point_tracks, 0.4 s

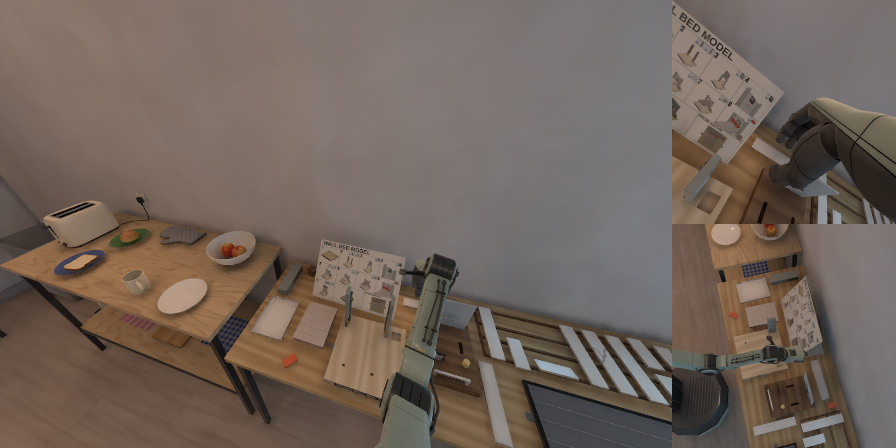R 318 245 872, 1 82 57, 30 -54 79, 39, tips 20 27 149, 31 84 150, 8 85 150, -14 48 79. Base. Head 31 33. Camera 957, 0 -84 -55
0: (423.4, 263.8, 0.804)
1: (416.6, 292.0, 0.849)
2: (416.8, 280.4, 0.896)
3: (0.020, 0.027, 0.149)
4: (0.031, 0.084, 0.150)
5: (0.008, 0.085, 0.150)
6: (-0.014, 0.048, 0.079)
base: (0.000, 0.000, 0.000)
head: (0.540, 0.578)

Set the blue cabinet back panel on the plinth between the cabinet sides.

0: (447.4, 270.3, 0.812)
1: (439.2, 295.9, 0.865)
2: (438.7, 286.6, 0.900)
3: (0.020, 0.032, 0.148)
4: (0.031, 0.077, 0.150)
5: (0.008, 0.078, 0.150)
head: (0.540, 0.580)
